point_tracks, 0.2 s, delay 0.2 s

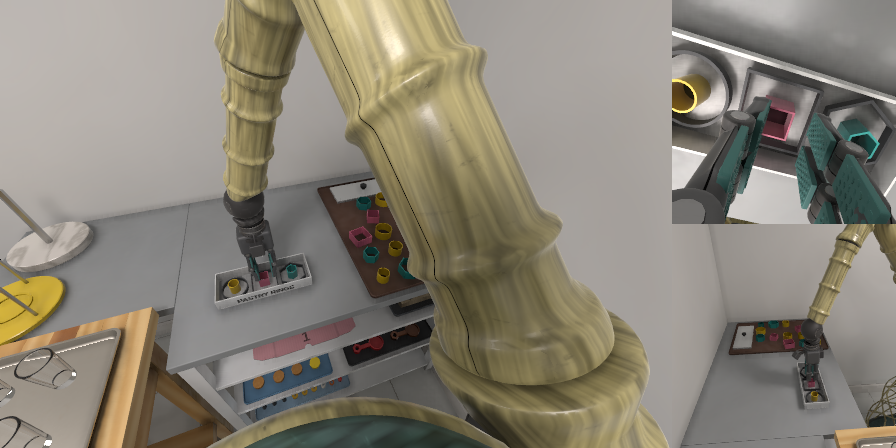R -201 124 731, 2 78 63, 95 -22 24, 34. Base. Head -24 41. Camera 1478, 0 -76 -66
0: (254.0, 235.4, 0.655)
1: (253.5, 269.8, 0.724)
2: (272.9, 264.9, 0.737)
base: (0.000, 0.000, 0.000)
head: (-0.418, 0.715)

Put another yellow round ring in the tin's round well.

0: (286.7, 229.9, 0.646)
1: (280.3, 265.9, 0.714)
2: (304.5, 259.8, 0.730)
